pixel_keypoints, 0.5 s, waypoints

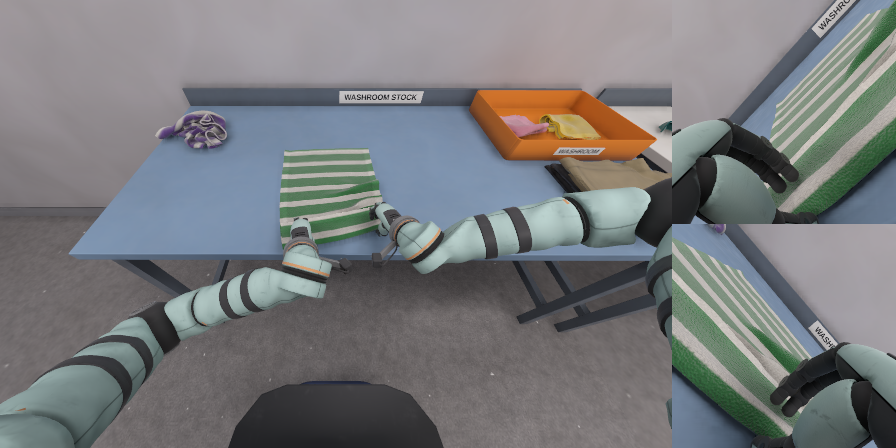R 104 0 579, -9 28 96, -23 -94 25, 27, tips 13 20 104, 18 59 105, 3 60 105. L -77 35 551, -9 27 96, 24 94 -24, 27, tips 13 -19 105, 18 -59 106, 4 -60 105. Base. Head 0 40. Camera 1280, 0 -60 -80

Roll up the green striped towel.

R553476506541510507537490503t500504500i500494500m500493501 L465501506470529508467511501t500493500i500511500m500509500 B500500500 E500500
